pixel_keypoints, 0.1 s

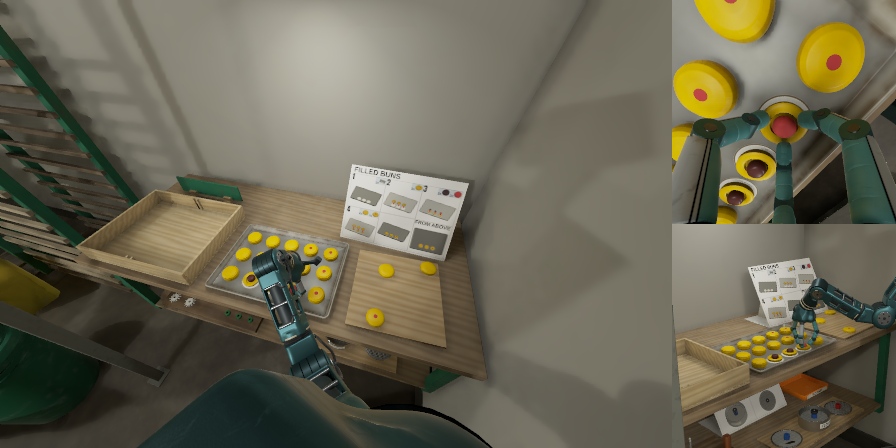R -144 214 760, 0 70 71, -27 68 -68, 36, tips 0 -27 152, 22 13 152, -22 13 152. Base. Head 47 45. Camera 1518, 0 -71 -71

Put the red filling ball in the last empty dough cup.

R452563501462574520451612480t500477499i523513499m477513499 B500500500
